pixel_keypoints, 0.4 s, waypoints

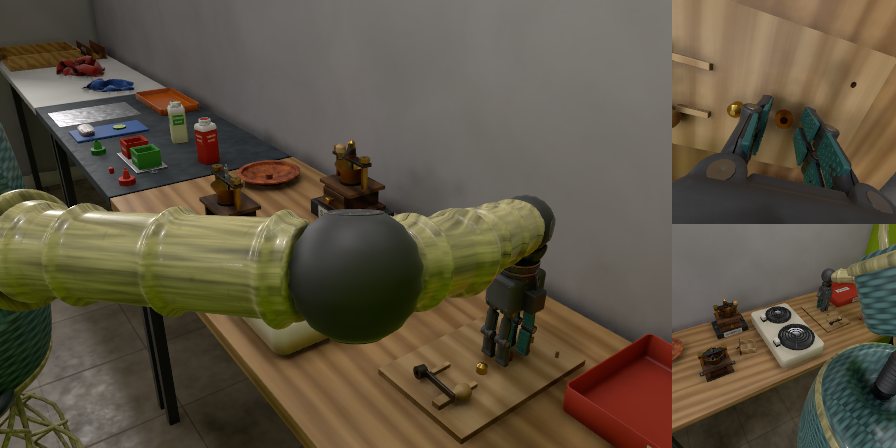R 289 205 1004, 1 90 45, 83 -26 50, 39. Base. Camera 667, -1 -90 -44

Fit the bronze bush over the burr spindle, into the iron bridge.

R676593503656692503680673503 B500500500
